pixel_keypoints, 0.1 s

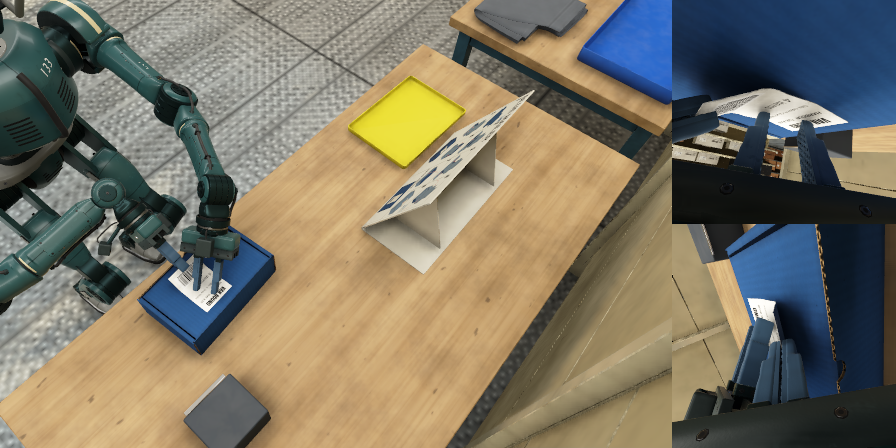R -331 89 1093, 64 73 26, -49 12 86, 0. L -276 132 1081, -16 96 22, 98 18 -7, 28. Base. Camera 1873, 3 -52 -85

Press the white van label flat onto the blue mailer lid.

R304499498348559492344560503 L377513506384596508359589508 B500500500
